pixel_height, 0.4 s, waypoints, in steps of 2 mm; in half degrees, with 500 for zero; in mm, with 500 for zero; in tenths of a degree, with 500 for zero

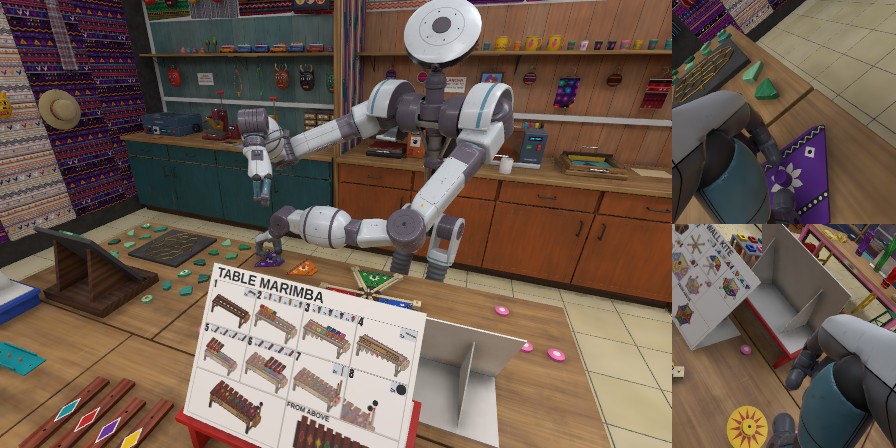R -212 379 951, 0 100 0, 15 0 -99, 16, tips 24 33 133, 26 83 135, 9 54 93. L -270 731 1196, 1 100 0, 85 -1 -52, 15, tips 24 -33 133, 26 -83 135, 9 -54 93. Base. Camera 1536, 0 43 90, 100 -1 0

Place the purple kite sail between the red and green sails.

R264202578500500500501t500500500i500500500m500500500 L269259402500500500492t500495500i501508500m500500499 B500500500
